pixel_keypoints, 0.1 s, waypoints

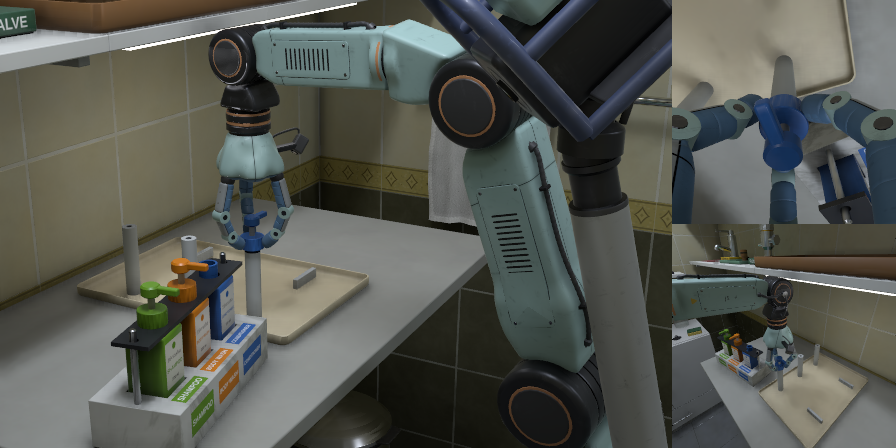R -116 16 1326, 0 94 33, 23 32 -92, 28, tips 0 -22 147, 19 11 147, -20 11 146. Base. Camera 1428, 0 -95 -32

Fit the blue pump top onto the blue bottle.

R413369495415489490418500500t500508497i490494496m510495496 B500500500
